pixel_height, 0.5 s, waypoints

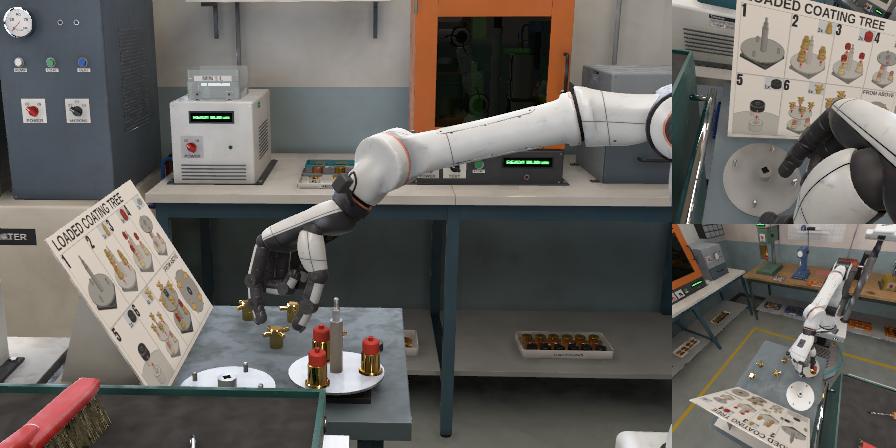R -88 461 1181, -15 94 -31, -88 1 47, 27, tips 21 33 176, 21 101 178, 9 62 105, -14 58 94, -30 55 85. Base. Camera 588, 0 26 97, 100 0 0

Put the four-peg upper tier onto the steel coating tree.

R248343071491569511499t500501500i500499499m500500500l500500500 B500500500
